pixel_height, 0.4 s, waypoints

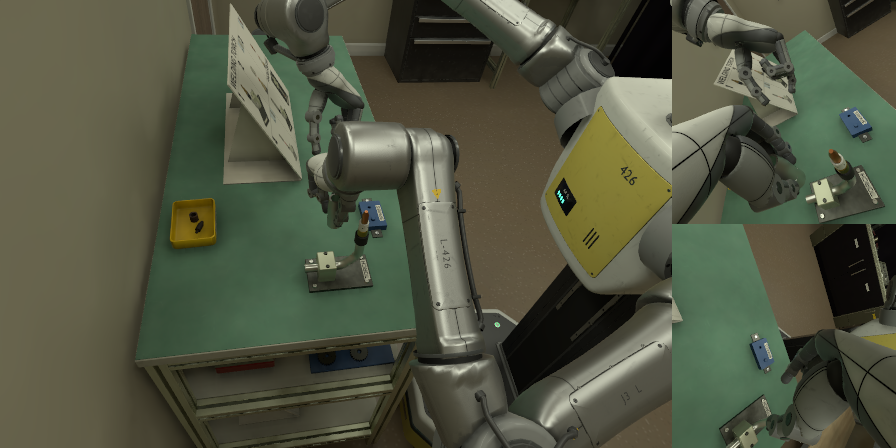R 24 470 624, -8 87 -48, 82 33 46, 27, tips 14 21 134, 16 81 136, 7 47 80, -11 44 72. L 36 485 472, 2 100 1, 35 1 -94, 17, tips 16 -32 134, 26 -65 135, 7 -66 135, -11 -47 60. Base. Camera 688, 6 74 67, 100 -8 0

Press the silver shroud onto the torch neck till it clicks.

R328147218500499500499t500500500i500500500m500500500r500500500 L369192228498500501485t499483495i498510496m500506498r500501500 B500500500
